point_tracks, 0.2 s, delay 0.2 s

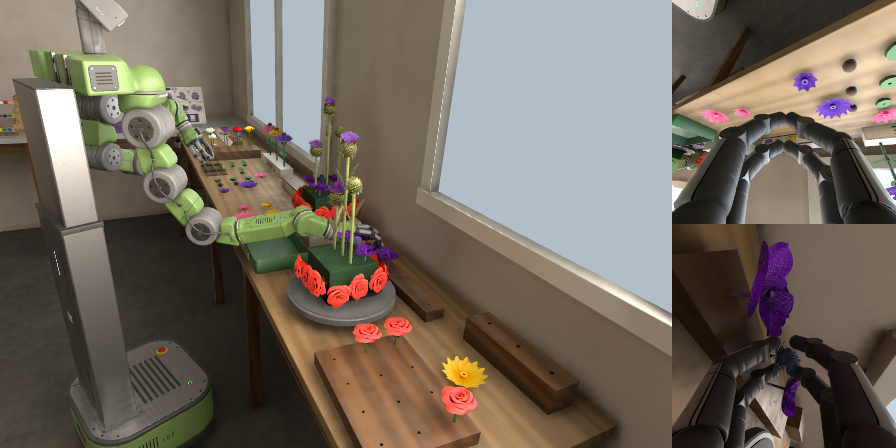R 133 70 1381, 92 31 23, 38 -86 -34, 9, tips 19 -11 147, 18 14 147, -18 10 148, -18 -13 147. L -563 -284 1893, 54 80 24, 9 -34 94, 0, tips 19 8 146, 18 -5 146, -18 -6 146, -18 7 145. Base. Camera 1530, 4 -92 -40
0: (342.2, 233.3, 1.353)
1: (374.7, 248.7, 1.386)
2: (378.4, 241.0, 1.376)
3: (0.019, -0.011, 0.147)
4: (0.018, 0.014, 0.147)
5: (-0.018, 0.010, 0.148)
6: (-0.018, -0.013, 0.147)
10: (189.9, 135.1, 1.864)
11: (207.7, 158.0, 1.902)
12: (206.1, 158.9, 1.883)
13: (0.019, 0.008, 0.146)
14: (0.018, -0.005, 0.146)
15: (-0.018, -0.006, 0.146)
16: (-0.018, 0.007, 0.145)
base: (0.000, 0.000, 0.000)

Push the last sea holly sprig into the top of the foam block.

0: (342.6, 231.0, 1.350)
1: (375.0, 246.6, 1.383)
2: (378.8, 238.8, 1.373)
3: (0.018, -0.010, 0.147)
4: (0.018, 0.015, 0.146)
5: (-0.018, 0.010, 0.146)
6: (-0.018, -0.006, 0.147)
10: (190.0, 135.1, 1.864)
11: (207.8, 158.0, 1.902)
12: (206.1, 158.9, 1.883)
13: (0.019, 0.005, 0.145)
14: (0.018, -0.001, 0.144)
15: (-0.018, -0.003, 0.145)
16: (-0.018, 0.003, 0.144)
